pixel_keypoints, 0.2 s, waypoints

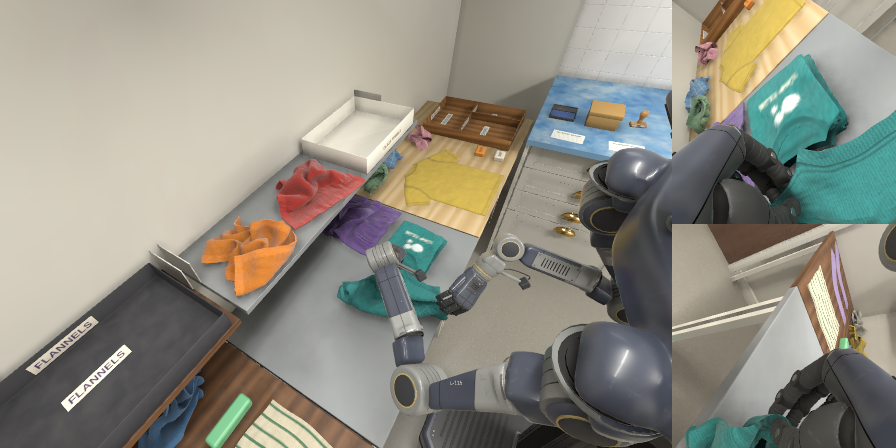R 328 235 963, -35 45 82, -51 64 -57, 0, tips 15 47 121, 22 59 125, 4 59 124, -13 55 122, -27 56 109. L 178 151 1047, -4 65 76, -50 65 -57, 0, tips 17 -43 122, 22 -58 125, 4 -56 125, -13 -52 122, -28 -54 109. Base. Camera 978, -8 -70 -71

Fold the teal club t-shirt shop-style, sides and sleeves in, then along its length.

R639601500613612502609624497t501509496i498490497m500498499r500501500l500500500 L560529481551567483553560483t501488495i499511496m500503499r500500500l500500500 B500500500
